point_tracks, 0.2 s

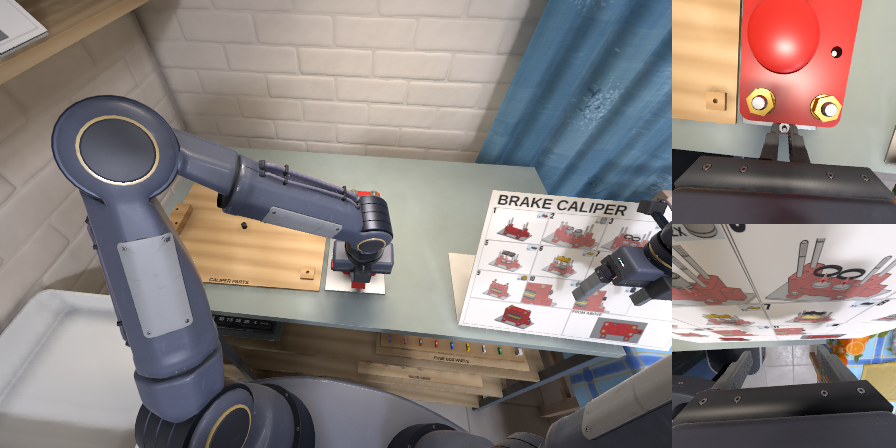R 494 130 535, -1 64 77, 100 6 -5, 92. L 52 111 648, 1 50 86, 100 5 -4, 13. Base. Head 12 50. Camera 1462, 0 -64 -77
0: (666.5, 258.9, 0.442)
1: (576.7, 292.8, 0.537)
2: (641.1, 297.4, 0.532)
10: (362.4, 250.9, 0.545)
11: (366.0, 274.4, 0.648)
12: (351.2, 273.6, 0.649)
base: (0.000, 0.000, 0.000)
head: (0.203, 0.878)

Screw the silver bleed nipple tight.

0: (666.5, 258.8, 0.442)
1: (576.8, 292.7, 0.537)
2: (641.3, 297.3, 0.532)
10: (355.1, 248.4, 0.549)
11: (360.8, 275.2, 0.647)
12: (352.9, 270.8, 0.654)
